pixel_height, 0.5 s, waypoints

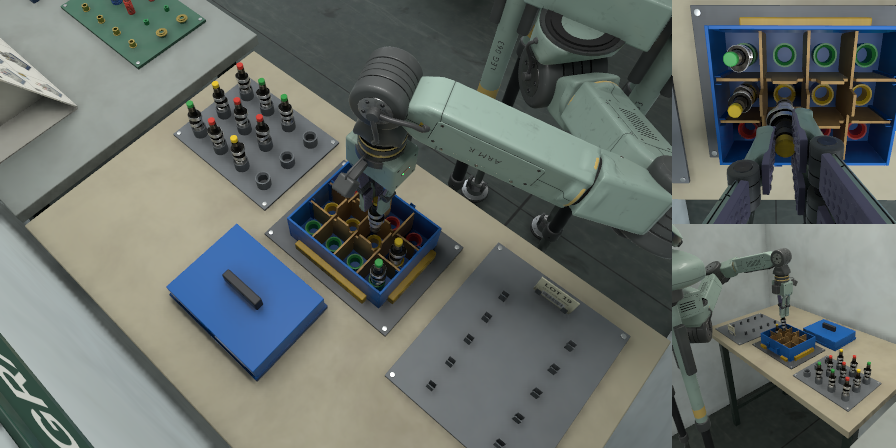R 47 718 427, 0 100 0, -74 0 68, 11. Base. Camera 890, -2 88 47, 100 2 0

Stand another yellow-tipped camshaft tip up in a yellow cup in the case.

R375209138500500500489 B500500500
